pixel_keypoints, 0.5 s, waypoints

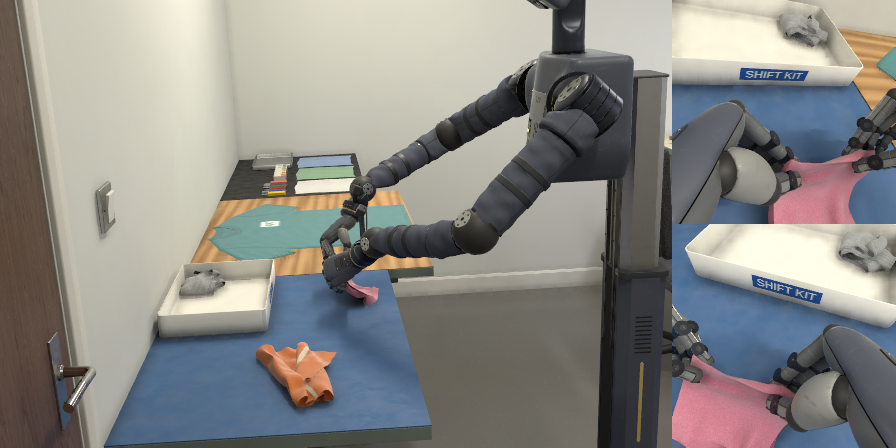R 11 109 2165, 21 94 -26, -97 22 3, 0, tips 16 36 125, 22 52 126, 3 50 126, -13 47 122, -28 49 109. L 13 132 2070, 13 41 91, 97 -22 -4, 0, tips 15 -35 126, 20 -51 126, 4 -49 127, -12 -47 121, -27 -49 109. Base. Camera 748, -6 -96 -26

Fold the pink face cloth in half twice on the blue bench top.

R475515504493574503483579504t501519493i498488495m501494497r500500500l500501500 L478570503490592503486595503t502477492i499513495m501507496r500499500l500499500 B500500500
